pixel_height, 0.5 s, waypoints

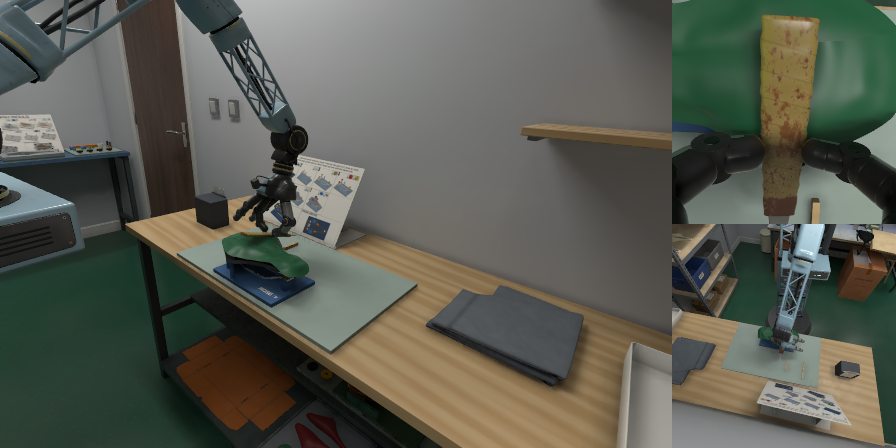R -180 395 938, -19 96 -22, -76 0 65, 25, tips 0 -26 158, 30 126 156, 0 23 160, -30 127 155. Base. Camera 514, 1 36 93, 100 -4 0

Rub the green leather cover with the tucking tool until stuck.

R275238113505503507486t500507497i500500500m500488495r500499501 B501500500
